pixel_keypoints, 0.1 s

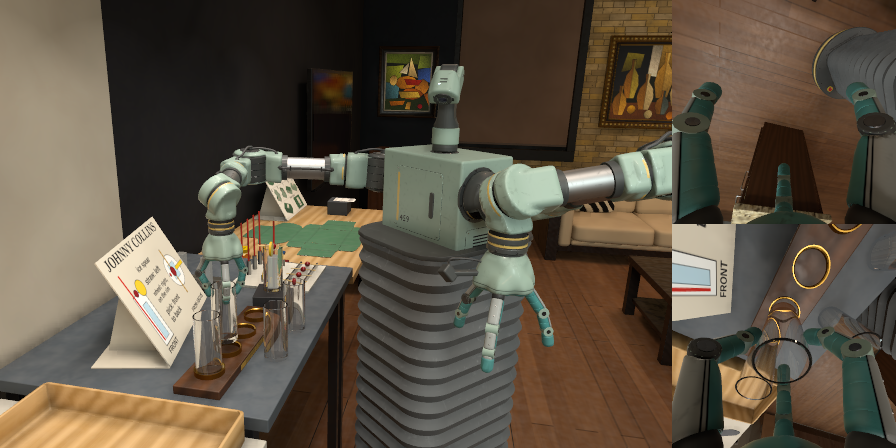R -266 163 1267, -1 96 26, 98 7 -20, 54, tips 0 -36 147, 29 17 146, -31 17 146. L 259 185 851, -1 96 26, -55 -23 80, 142, tips 0 82 147, 71 -41 147, -71 -41 147. Base. Camera 670, 1 -97 -26

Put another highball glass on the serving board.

R387530500377600499401604501t500512497i486492495m515490495 L666566500622643500703703500 B500500500
